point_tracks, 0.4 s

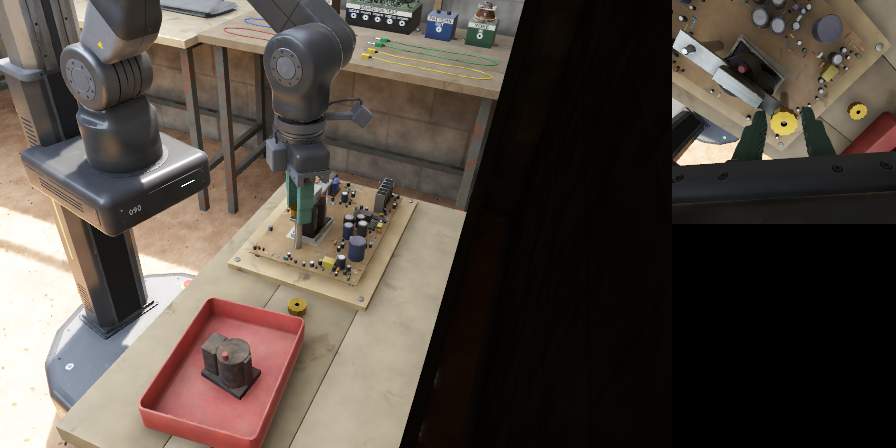R -56 -25 758, -6 80 60, 38 57 -73, 36. Camera 1375, 6 -80 -59
0: (299.4, 134.4, 0.686)
1: (292.1, 196.5, 0.778)
2: (304.2, 216.6, 0.738)

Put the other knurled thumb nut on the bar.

0: (299.5, 131.6, 0.684)
1: (292.7, 195.0, 0.774)
2: (303.6, 213.3, 0.737)
